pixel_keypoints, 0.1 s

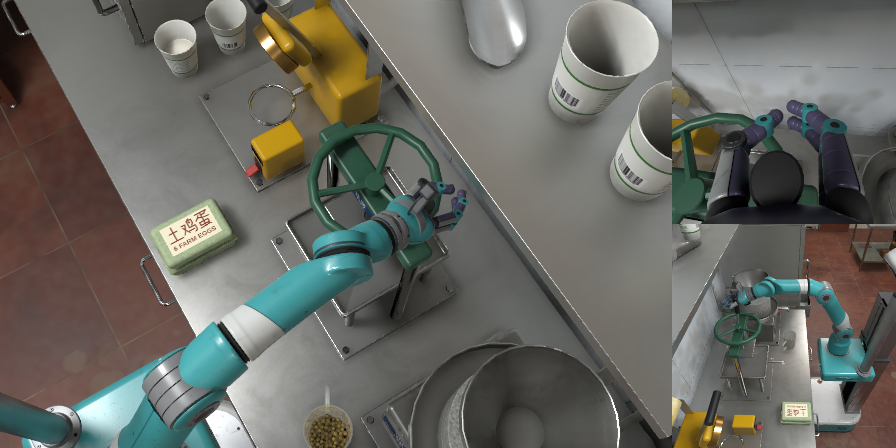R 173 -44 1106, 72 -40 56, 62 73 -28, 3, tips 0 -8 121, 10 9 123, -10 9 123. Camera 1476, 1 -37 -93

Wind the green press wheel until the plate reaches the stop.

R573460525621397516633416515t500498501i500500499m500500500
